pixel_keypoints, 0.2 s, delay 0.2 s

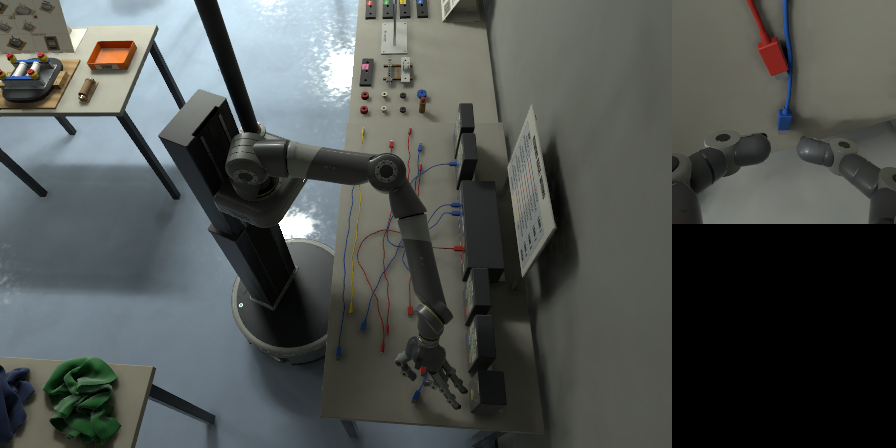R 250 471 1389, -3 84 55, 86 30 -41, 21, tips 0 -23 158, 30 123 158, 0 21 160, -30 122 159. Base. Camera 1507, -8 -51 -86

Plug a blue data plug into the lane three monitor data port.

R587704512575737513590749510t500500500i500501499m500500500r500503497 B500500500
